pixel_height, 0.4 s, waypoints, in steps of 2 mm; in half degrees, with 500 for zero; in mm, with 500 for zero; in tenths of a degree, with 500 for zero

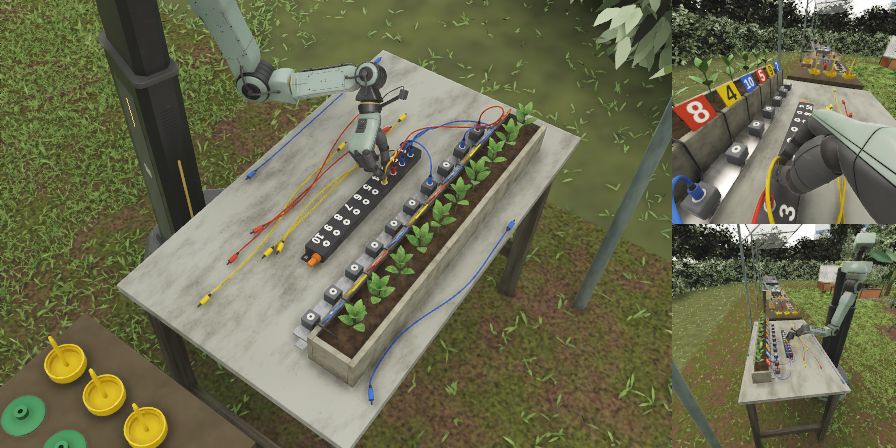R 133 1399 1329, 42 85 -31, -60 0 -80, 0, tips 22 47 148, 23 67 150, 8 54 75, -13 52 67. Base. Camera 2270, 0 77 63, 100 0 0

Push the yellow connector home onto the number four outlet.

R383172435502500502500t499511496i501488496m500499501r500500500 B500500500
